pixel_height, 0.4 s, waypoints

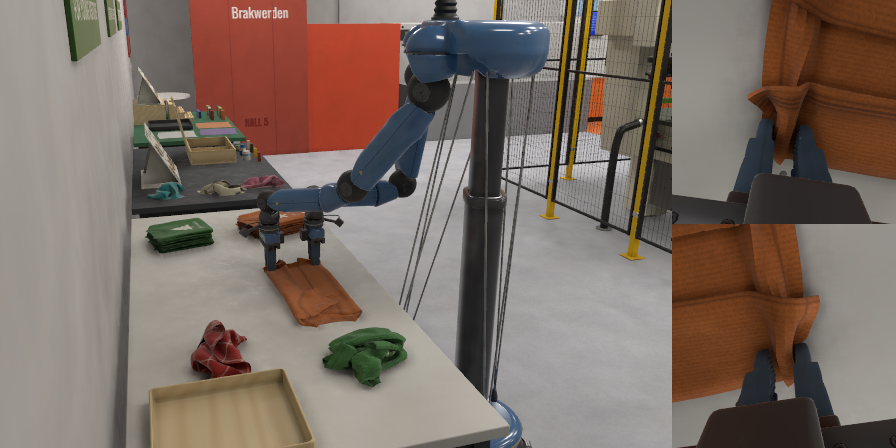R -76 783 1996, 0 100 0, -32 0 95, 19. L -219 783 1945, 0 100 0, 32 0 -95, 20. Base. Camera 800, 0 31 95, 100 0 0

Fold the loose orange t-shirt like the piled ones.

R313260013500500500491 L270266013500500499490 B500500500
